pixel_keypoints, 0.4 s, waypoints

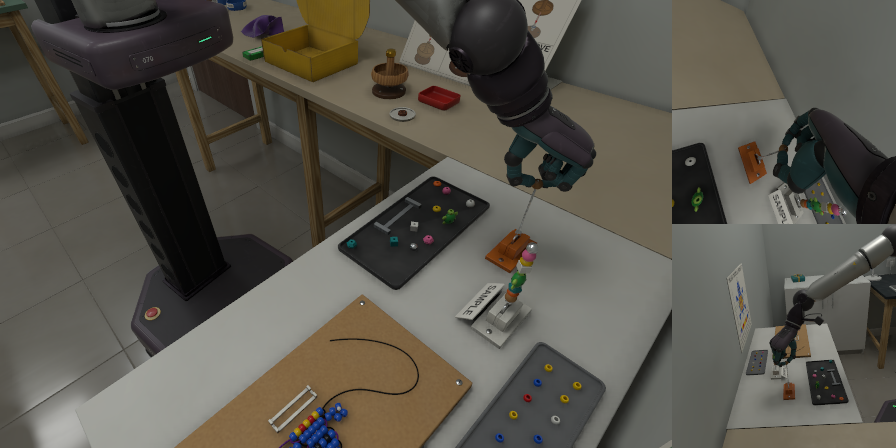R 278 -47 546, 4 73 68, 99 5 -12, 3, tips 18 34 106, 18 58 108, 7 45 63, -10 42 56, -22 42 51. Camera 477, -4 -73 -68

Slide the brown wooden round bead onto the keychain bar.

R715380570682486559695487560t501503497i501495497m500500500r500499501l500500500
